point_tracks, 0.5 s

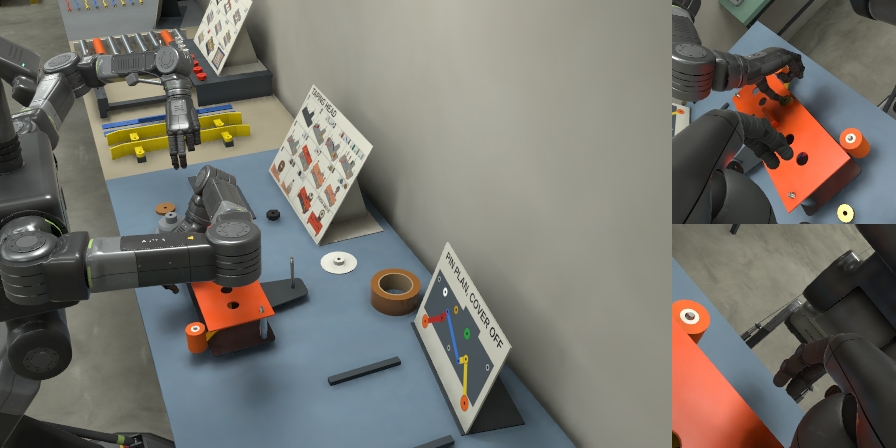R -327 123 1510, 0 82 57, -76 36 -54, 54, tips 16 10 124, 24 79 125, 7 79 126, -10 40 66, -22 39 59. L -375 -162 1660, -1 83 56, -21 -55 81, 56, tips 15 -12 124, 24 -82 125, 6 -83 125, -10 -40 66, -22 -40 59. Base. Camera 1063, 1 -83 -56
0: (178.5, 234.3, 1.442)
1: (200.0, 272.3, 1.530)
2: (170.2, 286.1, 1.490)
3: (0.016, 0.010, 0.124)
4: (0.024, 0.079, 0.125)
5: (0.007, 0.079, 0.126)
6: (-0.010, 0.040, 0.066)
7: (-0.022, 0.039, 0.059)
10: (172.3, 109.6, 1.593)
11: (178.2, 148.4, 1.691)
12: (179.1, 163.2, 1.629)
13: (0.015, -0.012, 0.124)
14: (0.024, -0.082, 0.125)
15: (0.006, -0.083, 0.125)
16: (-0.010, -0.040, 0.066)
17: (-0.022, -0.040, 0.059)
base: (0.000, 0.000, 0.000)

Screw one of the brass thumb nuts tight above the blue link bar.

0: (168.6, 228.3, 1.459)
1: (188.7, 266.7, 1.545)
2: (162.4, 279.3, 1.508)
3: (0.018, 0.017, 0.125)
7: (-0.022, 0.040, 0.059)
10: (172.3, 109.6, 1.592)
11: (178.2, 148.4, 1.690)
12: (179.0, 163.2, 1.628)
16: (-0.010, -0.040, 0.065)
